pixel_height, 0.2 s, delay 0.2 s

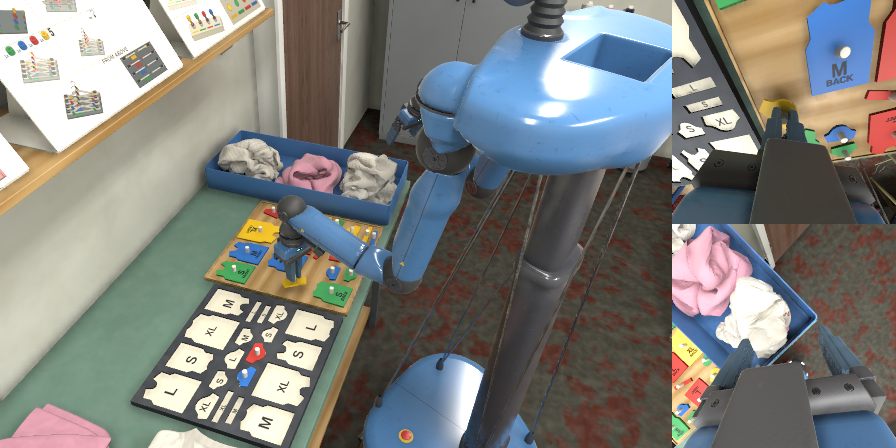R 238 878 1603, -26 91 34, 80 0 60, 94. L -92 1047 1108, 0 100 0, 69 0 72, 11. Base. Camera 1105, 2 62 79, 100 -2 0

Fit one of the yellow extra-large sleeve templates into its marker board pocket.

R401135227 L285279074500489500489
